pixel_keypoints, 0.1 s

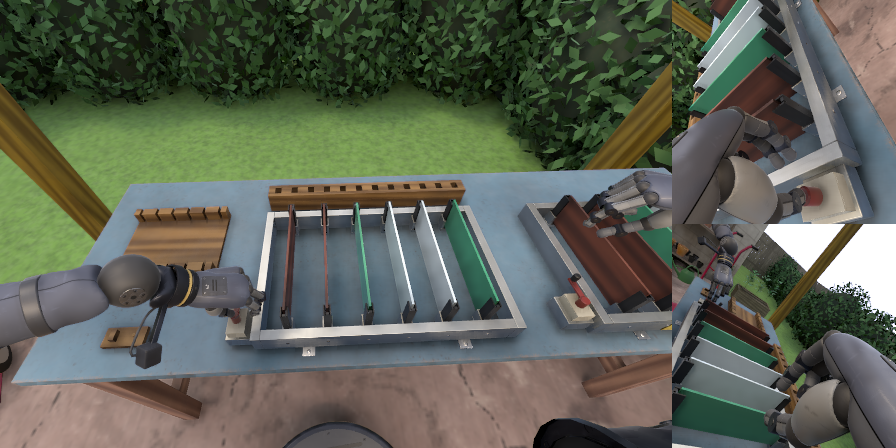R 450 4 500, -49 47 74, -84 -48 -25, 10, tips 15 29 125, 15 65 125, 6 43 74, -10 41 66, -21 39 60. L -189 172 586, -3 52 86, -97 19 -15, 28, tips 15 -25 125, 24 -68 126, 7 -68 126, -10 -40 66, -22 -39 60. Base. Camera 660, 0 -65 -76

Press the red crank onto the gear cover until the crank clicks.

R855443501765508500756497502t500501499i500499500m500500500r500500500l500500500 L388600510392633507419624509t500500500i500500500m500500500r500500500l500500500 B500500500
